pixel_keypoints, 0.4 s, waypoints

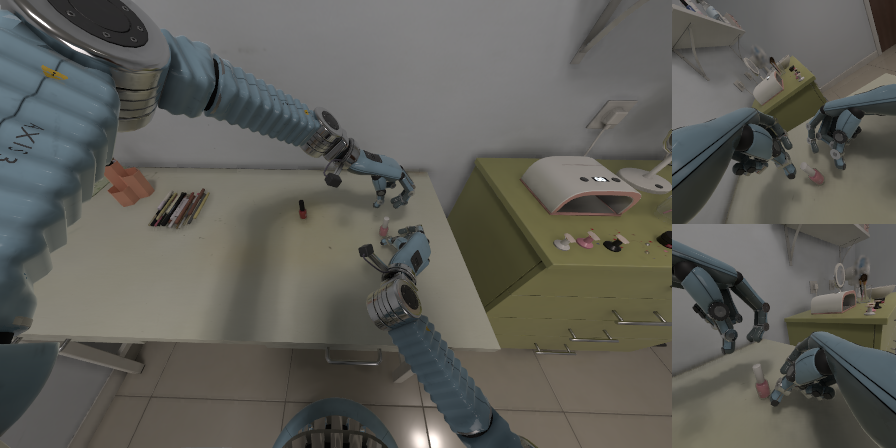R 154 35 591, -37 -6 92, 83 -46 30, 17, tips 17 60 127, 16 119 127, 7 68 81, -9 63 72, -20 60 62. L 128 -55 568, 0 67 74, -99 12 -11, 31, tips 16 -66 127, 25 -113 127, 7 -113 127, -9 -63 72, -21 -61 62. Camera 510, 0 -67 -74

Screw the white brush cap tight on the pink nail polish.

R597532468556526474566516475t499500500i500500500m500500500r500500499l501500500 L560393473539460476562456478t501500500i500500500m499500500r499500500l501500500
